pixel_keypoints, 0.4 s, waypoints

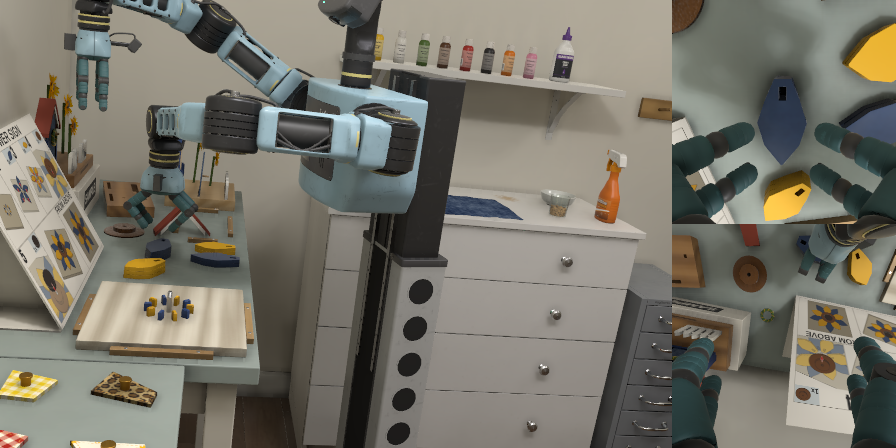R -486 -248 1478, -12 96 26, 35 28 -89, 112, tips 19 -66 131, 19 66 131, -19 66 131, -19 -66 131. L -359 12 1522, -11 96 26, 99 12 -1, 42, tips 19 29 114, 19 -29 113, -19 -29 113, -19 29 113. Base. Camera 1355, 12 -96 -26

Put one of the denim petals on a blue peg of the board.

R258221500 L328426501341514501308507502t500500500i500499500m500499500r500501500
